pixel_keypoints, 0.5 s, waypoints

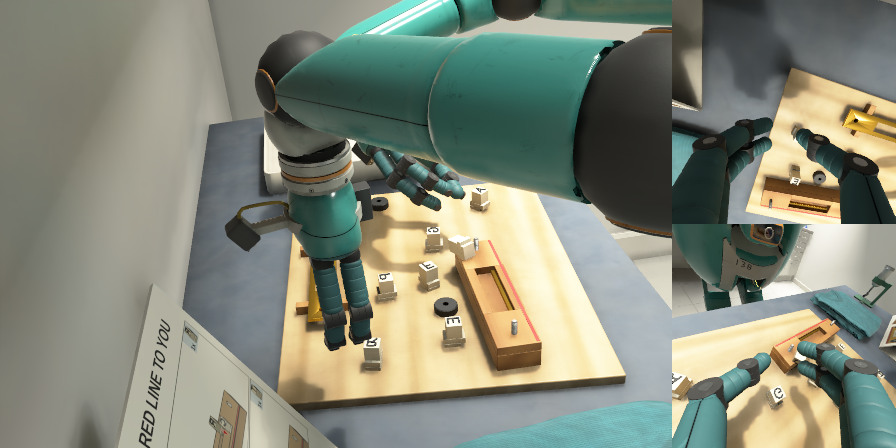R 130 -40 887, 64 67 -36, -59 14 -80, 27, tips 0 -23 146, 12 22 147, -12 22 147. L 2 88 685, 11 85 51, -26 -47 84, 24, tips 0 21 146, 12 -20 146, -12 -20 146. Base. Camera 526, -11 -85 -51

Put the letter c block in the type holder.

R543406526612484492590486502t500499500i500500500m500500500 L485474500496622497507659503t500500500i500500500m500500500 B500500500
